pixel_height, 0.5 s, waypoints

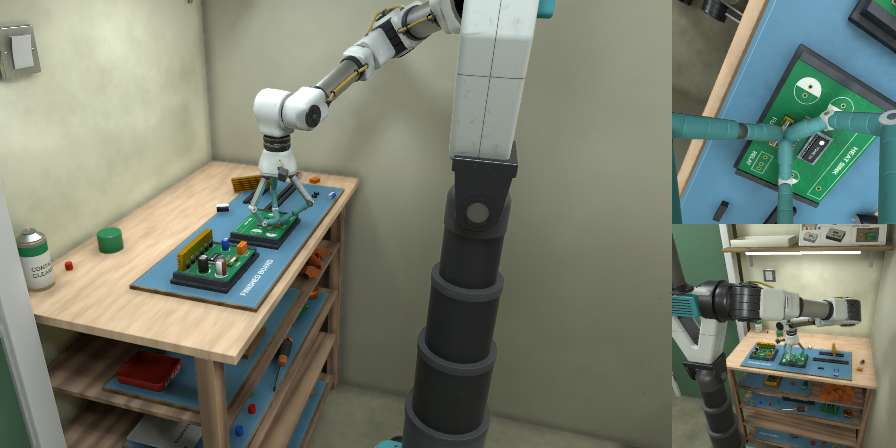R -118 553 1139, 0 100 0, -96 0 27, 2, tips 0 -8 165, 5 5 167, -6 5 167. Base. Camera 567, 1 42 91, 100 -3 0

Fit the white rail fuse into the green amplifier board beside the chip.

R279233006500500500498t500503499i496496497m504496497 B500500500
